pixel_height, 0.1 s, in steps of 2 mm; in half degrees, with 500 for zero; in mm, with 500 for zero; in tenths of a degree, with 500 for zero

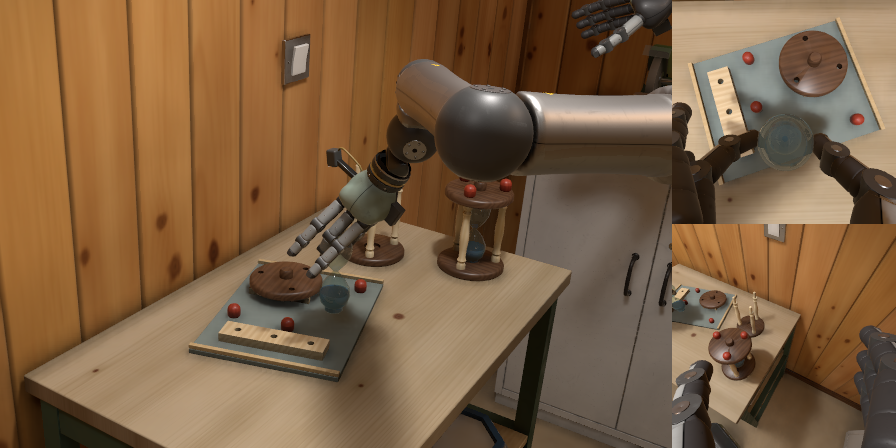R 493 287 1577, -83 55 13, 6 -15 99, 126, tips 0 -75 145, 23 74 147, 0 74 147, -23 74 147. L 32 559 1188, -41 87 27, 60 4 80, 43, tips 0 33 145, 23 -85 142, 0 -28 146, -23 -89 140. Base. Camera 1558, 2 40 91, 100 -5 0

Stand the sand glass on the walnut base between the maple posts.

R591035635500500500500 L342227510500507500485t500486497i500505502m500520494r500500500 B500500500
